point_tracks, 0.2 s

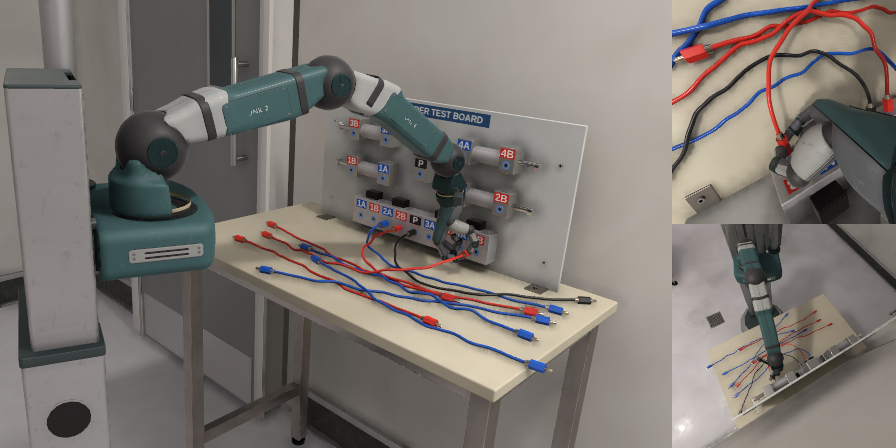R 306 75 1445, 69 71 13, -66 54 53, 3, tips 19 34 106, 18 58 107, 7 46 62. Base. Camera 1396, 5 -95 -31
0: (433.4, 218.4, 1.429)
1: (472.1, 253.1, 1.439)
2: (464.4, 258.2, 1.451)
3: (0.019, 0.034, 0.106)
4: (0.018, 0.058, 0.107)
5: (0.007, 0.046, 0.062)
base: (0.000, 0.000, 0.000)

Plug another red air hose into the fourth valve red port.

0: (436.0, 218.3, 1.433)
1: (474.0, 253.3, 1.444)
2: (467.3, 257.7, 1.454)
3: (0.019, 0.046, 0.100)
4: (0.020, 0.048, 0.101)
